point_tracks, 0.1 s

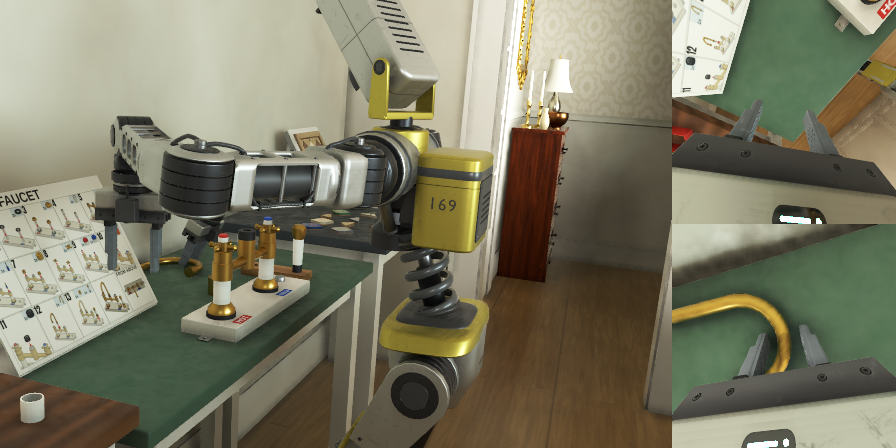R -379 91 1843, -44 84 30, 35 -15 93, 43. L -332 64 1168, -6 98 20, 100 6 -1, 58. Base. Camera 502, 6 -98 -20
0: (206.4, 219.0, 1.807)
1: (181.6, 260.7, 1.814)
2: (194.7, 255.9, 1.872)
10: (132.8, 189.9, 1.144)
11: (156.3, 263.8, 1.168)
12: (108.8, 260.7, 1.168)
base: (0.000, 0.000, 0.000)

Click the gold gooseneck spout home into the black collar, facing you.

0: (206.3, 218.9, 1.806)
1: (181.6, 260.6, 1.814)
2: (194.7, 255.8, 1.872)
10: (132.5, 190.0, 1.144)
11: (156.2, 263.8, 1.168)
12: (108.7, 260.9, 1.169)
